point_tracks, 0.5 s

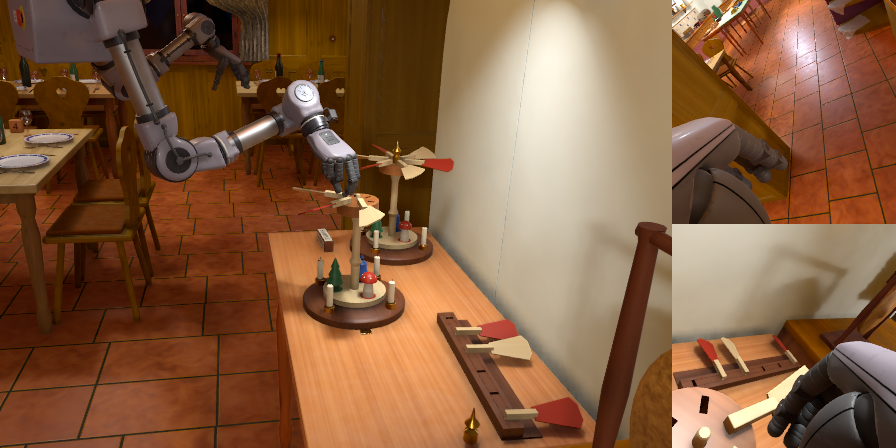R 17 -79 1343, 9 93 35, 66 21 -72, 18, tips 15 30 124, 22 62 125, 5 62 125, -12 43 57, -28 40 51. L -357 -469 2027, -2 94 35, -82 18 -54, 96, tips 15 12 123, 26 -105 124, 5 -106 125, -16 -106 122, -40 -102 103. Base. Camera 1526, 3 -94 -35
0: (338.2, 135.5, 1.302)
1: (337.1, 186.7, 1.357)
2: (348.4, 189.4, 1.330)
3: (0.015, 0.030, 0.124)
4: (0.022, 0.062, 0.125)
5: (0.005, 0.062, 0.125)
6: (-0.012, 0.043, 0.057)
7: (-0.028, 0.040, 0.051)
10: (228.7, 48.2, 1.985)
11: (214.1, 85.9, 1.995)
12: (245.4, 84.0, 2.058)
13: (0.015, 0.012, 0.123)
14: (0.026, -0.105, 0.124)
15: (0.005, -0.106, 0.125)
16: (-0.016, -0.106, 0.122)
17: (-0.040, -0.102, 0.103)
base: (0.000, 0.000, 0.000)

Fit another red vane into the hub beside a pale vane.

0: (321.7, 135.7, 1.226)
1: (321.0, 189.8, 1.281)
2: (331.9, 193.1, 1.252)
3: (0.015, 0.029, 0.124)
4: (0.021, 0.063, 0.125)
6: (-0.012, 0.040, 0.065)
7: (-0.027, 0.037, 0.059)
10: (228.7, 48.3, 1.985)
11: (214.2, 85.9, 1.995)
12: (245.5, 84.1, 2.058)
